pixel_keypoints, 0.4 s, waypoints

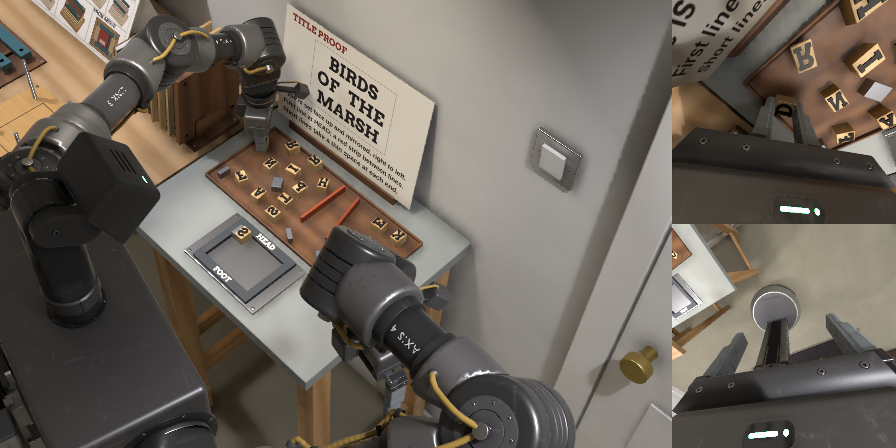R 39 186 1236, -1 61 79, 51 68 -52, 110. L -153 -175 2000, -2 62 79, -11 78 -61, 25. Camera 2347, 1 -61 -79

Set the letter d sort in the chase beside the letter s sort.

R533640500503658500556773500 L422298488424367492426357485
